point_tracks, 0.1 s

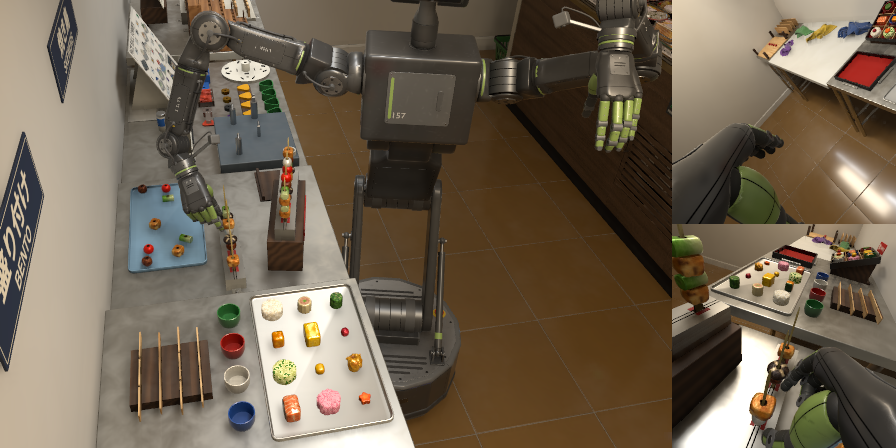R -301 -12 1685, 38 66 65, 20 62 -76, 30, tips 15 16 125, 15 77 126, 7 44 70, -10 41 61, -22 40 56. L 483 -180 1217, -3 78 63, 5 -63 78, 96, tips 15 12 123, 21 -106 124, 4 -106 125, -13 -107 122, -28 -104 102. Base. Camera 1161, 3 -78 -63
0: (194.4, 185.9, 1.608)
1: (217.7, 212.6, 1.704)
2: (219.0, 224.5, 1.666)
3: (0.015, 0.016, 0.125)
4: (0.015, 0.077, 0.126)
5: (0.007, 0.044, 0.070)
6: (-0.010, 0.041, 0.061)
7: (-0.022, 0.040, 0.056)
10: (613.2, 67.0, 1.141)
11: (586.0, 111.2, 1.262)
12: (602.0, 143.2, 1.172)
13: (0.015, 0.012, 0.123)
14: (0.021, -0.106, 0.124)
15: (0.004, -0.106, 0.125)
16: (-0.013, -0.107, 0.122)
17: (-0.028, -0.104, 0.102)
base: (0.000, 0.000, 0.000)

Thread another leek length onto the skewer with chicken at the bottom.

0: (181.4, 178.0, 1.622)
1: (206.8, 205.5, 1.717)
2: (204.6, 219.5, 1.671)
3: (0.015, 0.010, 0.125)
4: (0.015, 0.084, 0.126)
5: (0.007, 0.044, 0.074)
6: (-0.010, 0.041, 0.063)
7: (-0.022, 0.040, 0.058)
10: (613.0, 67.1, 1.141)
11: (585.9, 111.3, 1.262)
12: (601.9, 143.2, 1.171)
